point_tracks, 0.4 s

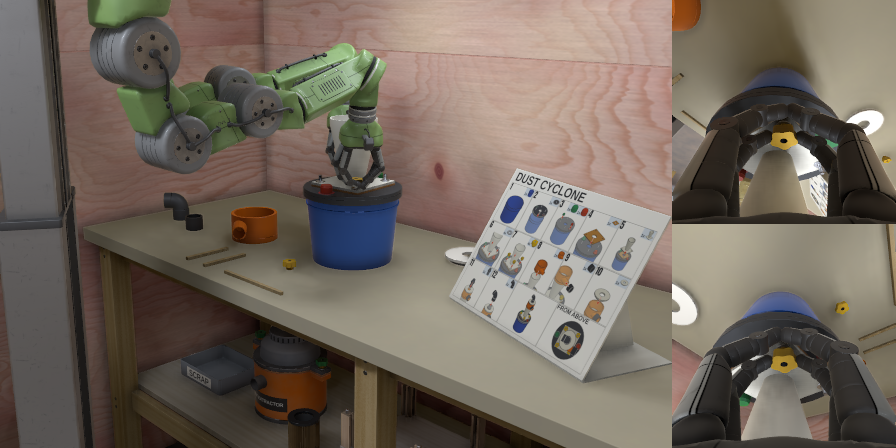R 49 -93 1797, -5 89 46, -98 5 -20, 0, tips 18 -8 141, 18 3 139, -18 20 146, -18 -21 146. L 29 -141 1978, 4 100 7, 98 -5 21, 0, tips 18 8 141, 18 -3 139, -18 -20 146, -18 21 146. Base. Camera 594, 0 -96 -27
0: (360.2, 130.7, 1.742)
1: (361.2, 181.2, 1.799)
2: (352.5, 181.5, 1.795)
3: (0.018, -0.008, 0.141)
4: (0.018, 0.003, 0.139)
5: (-0.018, 0.020, 0.146)
6: (-0.018, -0.021, 0.146)
10: (345.0, 116.4, 1.970)
11: (350.9, 165.3, 1.980)
12: (342.9, 165.6, 1.976)
13: (0.018, 0.008, 0.141)
14: (0.018, -0.003, 0.139)
15: (-0.018, -0.020, 0.146)
16: (-0.018, 0.021, 0.146)
base: (0.000, 0.000, 0.000)

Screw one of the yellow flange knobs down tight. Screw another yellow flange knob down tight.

0: (348.9, 130.5, 1.744)
1: (360.2, 181.9, 1.791)
2: (344.9, 180.5, 1.804)
3: (0.018, -0.022, 0.146)
4: (0.018, 0.021, 0.145)
5: (-0.018, 0.019, 0.146)
6: (-0.018, -0.019, 0.146)
10: (355.2, 116.1, 1.968)
11: (358.2, 165.8, 1.970)
12: (343.8, 164.6, 1.984)
13: (0.018, 0.022, 0.145)
14: (0.018, -0.021, 0.145)
15: (-0.018, -0.020, 0.145)
16: (-0.018, 0.020, 0.145)
